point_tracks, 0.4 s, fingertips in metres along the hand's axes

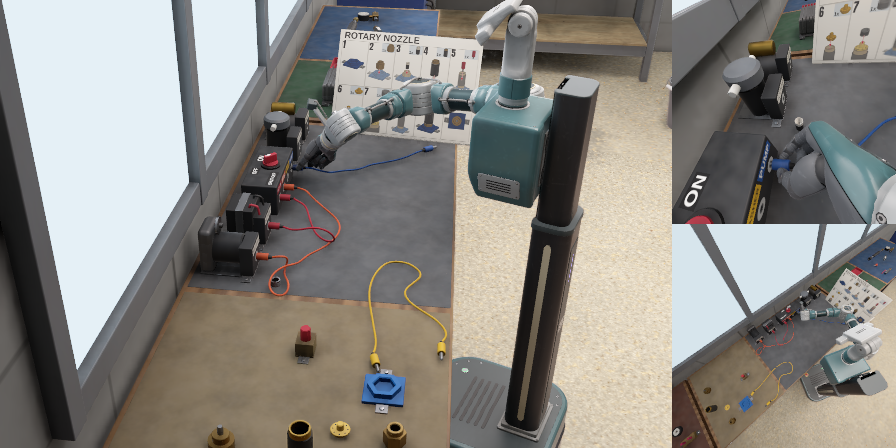R -103 -163 2359, -70 64 31, 23 -22 95, 0, tips 10 39 122, 15 63 125, 7 45 62, -10 43 56, -22 42 51. Base. Camera 1128, 0 -86 -52
0: (327.8, 135.6, 2.321)
1: (297.0, 165.2, 2.349)
2: (299.0, 164.1, 2.369)
3 thumb: (0.010, 0.039, 0.122)
4 index: (0.015, 0.063, 0.125)
5 middle: (0.007, 0.045, 0.062)
6 ring: (-0.010, 0.043, 0.056)
7 little: (-0.022, 0.042, 0.051)
base: (0.000, 0.000, 0.000)

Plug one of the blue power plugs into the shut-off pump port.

0: (322.7, 135.4, 2.317)
1: (291.7, 164.8, 2.345)
2: (293.7, 163.7, 2.364)
3 thumb: (0.020, 0.069, 0.106)
4 index: (0.023, 0.024, 0.105)
5 middle: (0.006, 0.046, 0.062)
6 ring: (-0.010, 0.043, 0.055)
7 little: (-0.021, 0.042, 0.051)
